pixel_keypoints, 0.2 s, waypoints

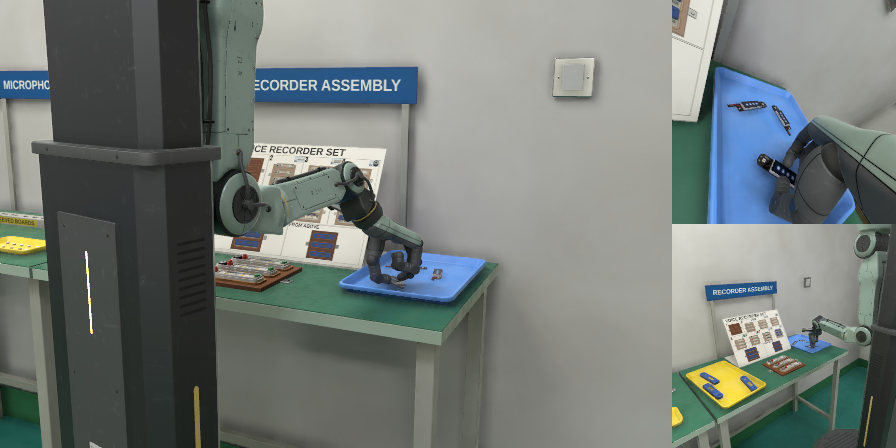R 126 127 1388, 4 98 21, 92 -12 38, 6, tips 22 37 128, 24 72 130, 8 53 78, -13 50 71. Base. Camera 399, 1 -98 -19

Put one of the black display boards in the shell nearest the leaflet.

R548484502546568502554566501t500504499i500496499m500501499r500501498 B500500500
